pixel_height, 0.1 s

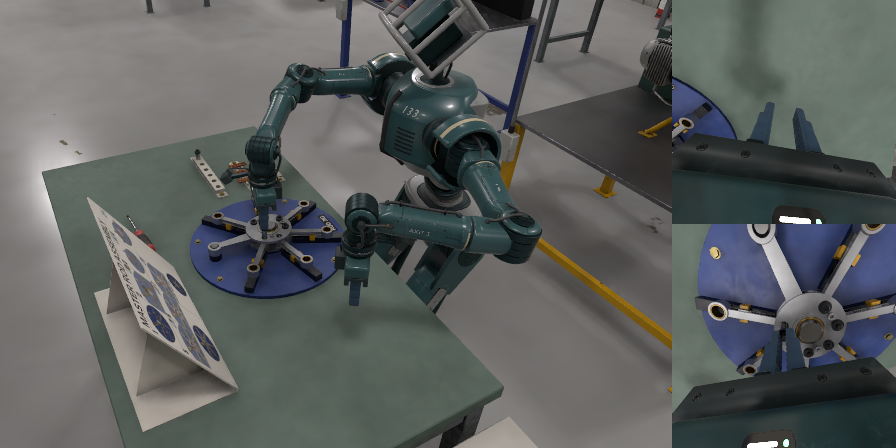R -146 850 1120, -1 100 -1, -27 0 96, 8. L 75 815 839, 0 100 0, -8 0 -100, 28. Base. Camera 955, 3 60 80, 100 -4 0

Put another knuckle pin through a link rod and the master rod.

R263224099500500500492 L354293140500500500500 B500500500
